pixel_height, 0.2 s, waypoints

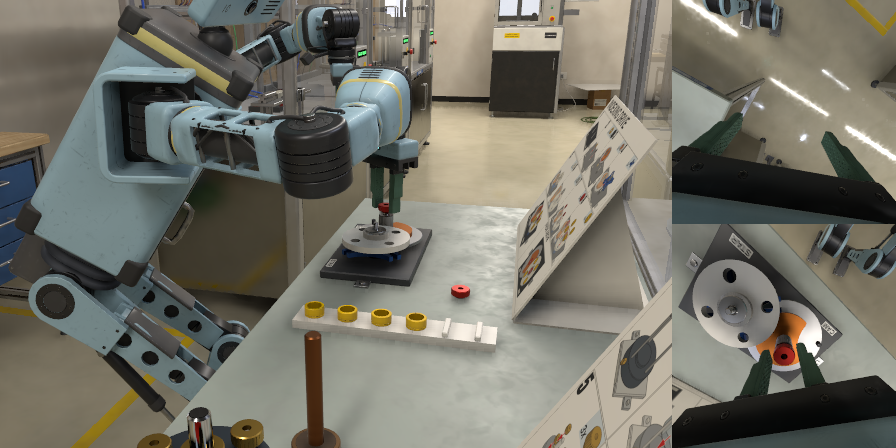R 86 338 1119, -1 100 0, -61 -1 79, 35. L 10 246 1582, 0 100 1, -6 -1 100, 110. Base. Camera 422, 0 32 95, 100 1 0

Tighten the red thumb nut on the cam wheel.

R385202084500495500481 L341112176
